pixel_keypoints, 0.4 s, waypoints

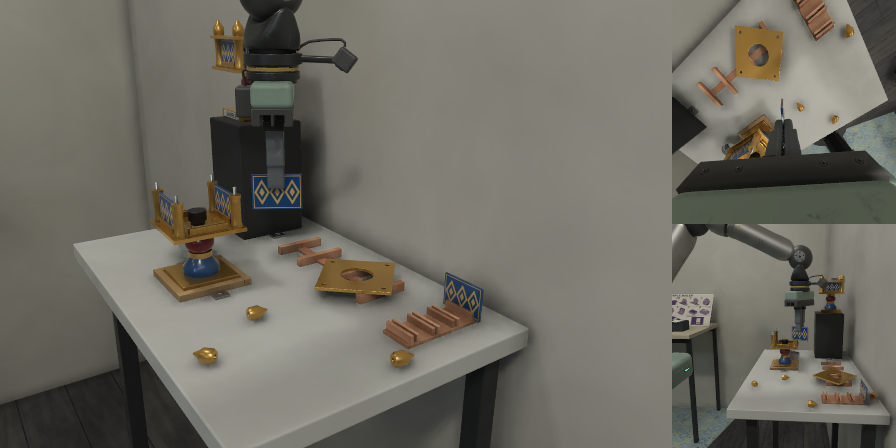R -75 -59 733, 0 95 32, 6 32 -95, 2. Base. Camera 357, 1 -95 -32

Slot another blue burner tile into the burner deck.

R369256537373396531376400540 B500500500
